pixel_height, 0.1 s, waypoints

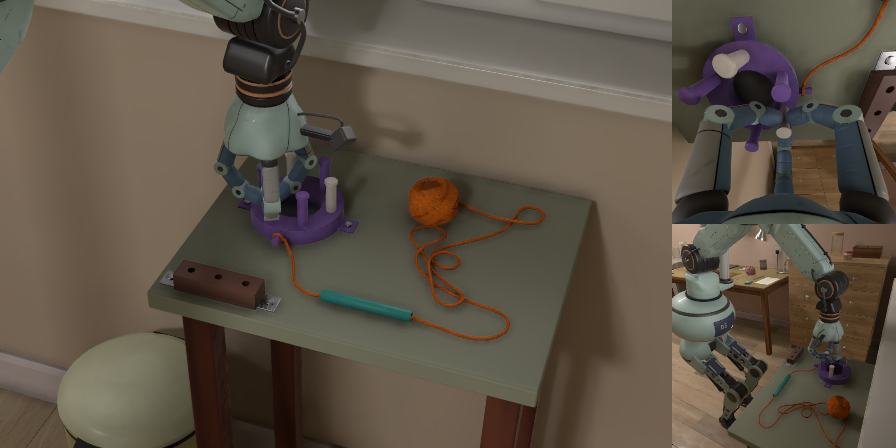R -72 741 974, 0 100 1, -79 0 -61, 7, tips 0 -11 130, 10 5 131, -10 6 130. Base. Camera 777, 0 62 79, 100 -1 0

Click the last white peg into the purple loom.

R268213024499500500493t500508496i487493491m511493493 B500500500
